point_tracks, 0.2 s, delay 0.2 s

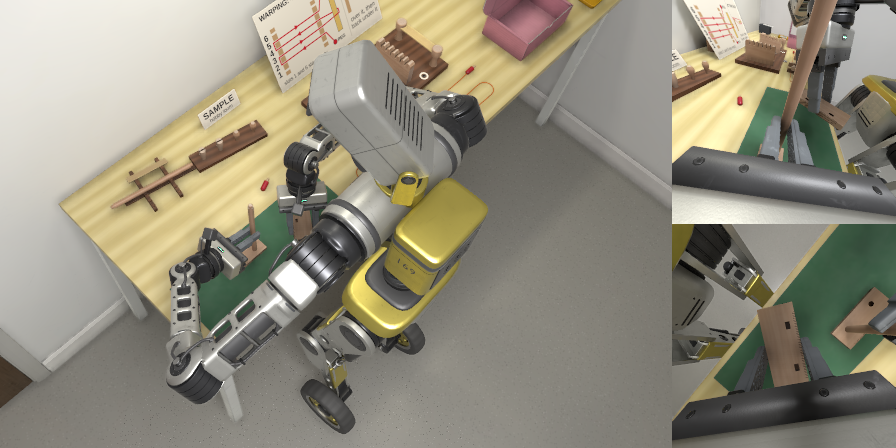R -80 9 1639, -1 73 68, -99 10 -13, 46. L -198 23 1613, 62 -47 63, 74 62 -26, 11. Base. Camera 1557, 6 -46 -89
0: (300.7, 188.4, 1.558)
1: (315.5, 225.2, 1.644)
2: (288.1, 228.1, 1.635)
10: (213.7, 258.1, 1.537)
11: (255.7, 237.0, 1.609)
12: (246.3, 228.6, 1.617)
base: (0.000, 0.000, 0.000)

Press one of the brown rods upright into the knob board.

0: (300.2, 188.2, 1.558)
1: (312.8, 225.3, 1.643)
2: (290.0, 227.7, 1.636)
10: (214.7, 259.8, 1.546)
11: (254.2, 237.8, 1.621)
12: (248.2, 232.5, 1.627)
